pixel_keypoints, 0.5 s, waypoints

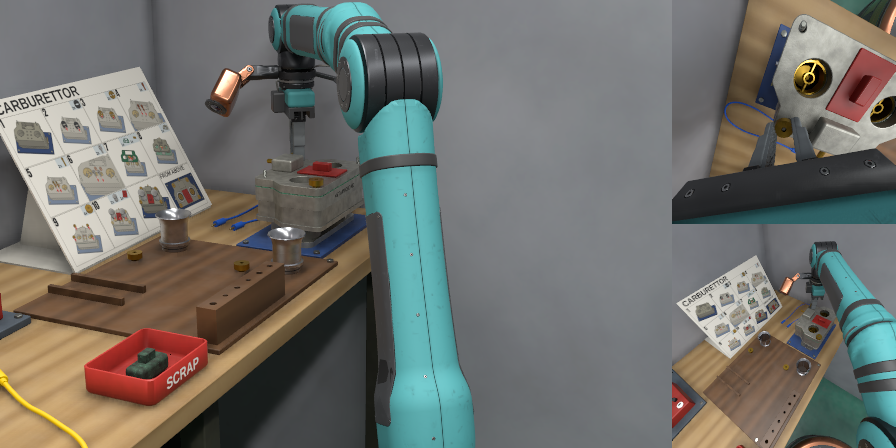R -70 -131 1819, 0 95 30, 20 29 -94, 22. Camera 539, 0 -95 -30

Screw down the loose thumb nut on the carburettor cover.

R460295500465390492456393508
